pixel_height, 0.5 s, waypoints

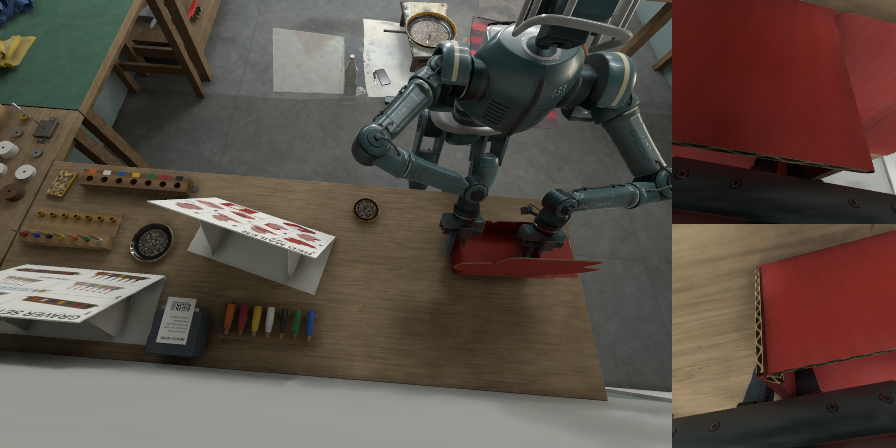R 380 876 272, -1 84 -55, 100 -1 -3, 20. L 611 888 241, -2 84 -54, 100 -2 -7, 13. Base. Camera 906, 2 93 37, 100 -2 0

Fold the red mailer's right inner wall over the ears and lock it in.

R447251006501500500499 L524260006499500500501 B500500500
